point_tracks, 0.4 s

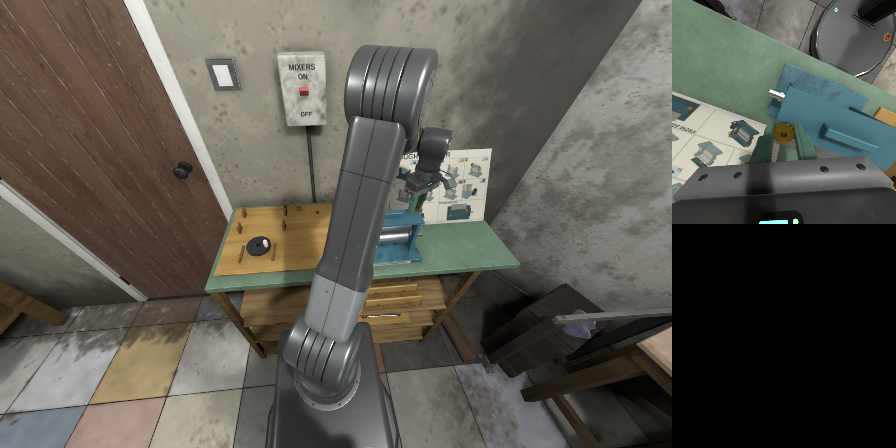R 271 -59 763, 0 71 70, -84 38 -38, 28. Base. Head -5 44. Camera 684, 0 -71 -70
0: (424.1, 175.3, 0.679)
1: (419.3, 203.3, 0.773)
2: (409.4, 208.2, 0.754)
base: (0.000, 0.000, 0.000)
head: (-0.092, 0.775)

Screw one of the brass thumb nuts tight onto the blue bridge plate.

0: (424.1, 175.8, 0.679)
1: (417.2, 205.7, 0.765)
2: (411.7, 206.4, 0.762)
